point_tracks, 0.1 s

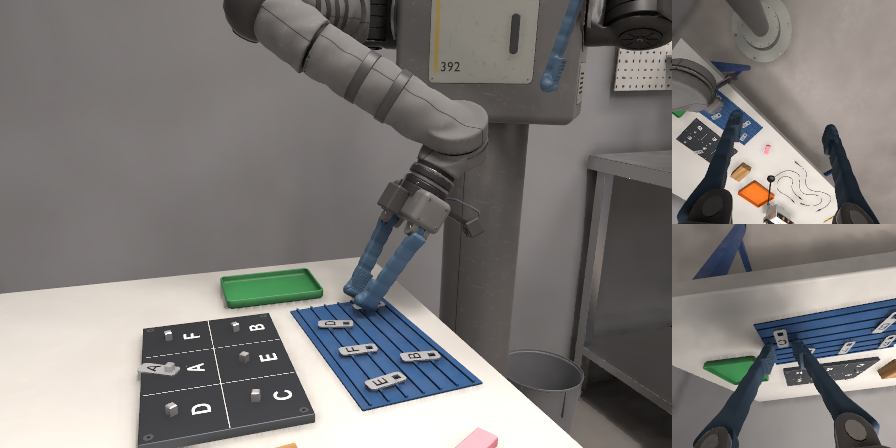R 36 95 781, -51 86 5, 34 25 -91, 26. L 310 -157 634, 0 96 27, 83 15 -53, 124. Camera 1128, 0 -96 -27
0: (406.4, 217.2, 0.776)
1: (355.4, 286.6, 0.802)
2: (368.1, 298.5, 0.761)
10: (628.3, -34.3, 0.602)
11: (688.7, 83.6, 0.596)
12: (546.8, 81.6, 0.672)

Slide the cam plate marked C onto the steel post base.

0: (406.5, 222.2, 0.776)
1: (355.5, 291.1, 0.804)
2: (367.8, 303.4, 0.762)
